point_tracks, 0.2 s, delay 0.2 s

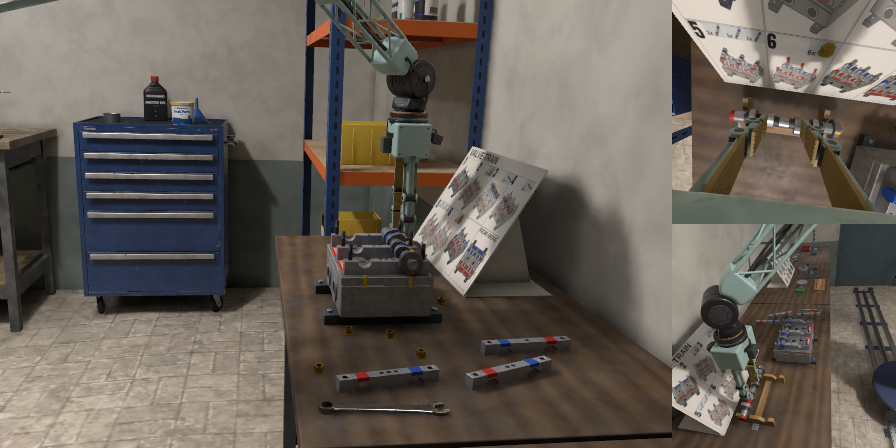R 160 -3 1474, -3 97 23, 13 23 -96, 65. Base. Camera 427, 3 -97 -23
0: (404.5, 172.4, 1.446)
1: (397.5, 217.8, 1.515)
2: (405.9, 226.0, 1.433)
base: (0.000, 0.000, 0.000)

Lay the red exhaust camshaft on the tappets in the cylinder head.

0: (404.1, 138.5, 1.404)
1: (397.2, 187.1, 1.469)
2: (405.0, 193.0, 1.395)
